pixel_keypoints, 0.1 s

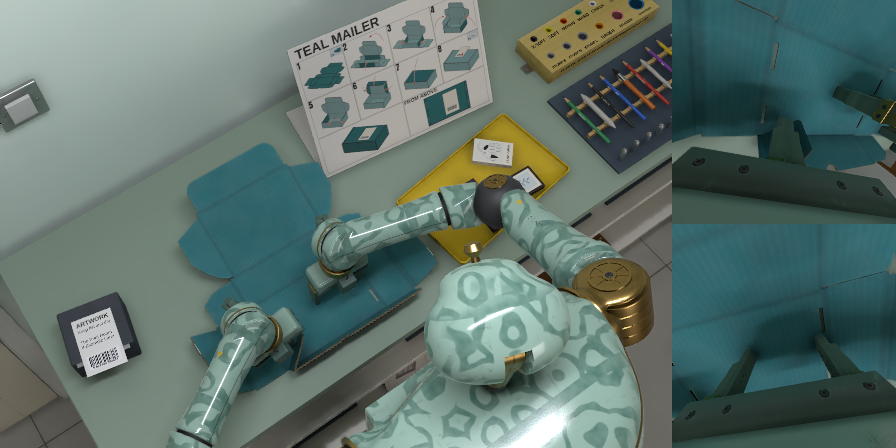R 0 124 1684, -1 43 90, 84 -49 24, 83. L -90 224 1607, 27 23 93, 78 -63 -7, 0. Base. Camera 1570, -1 -46 -89

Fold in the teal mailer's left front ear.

R501562506478618506524575506 L441668500467674500459684500 B500500500
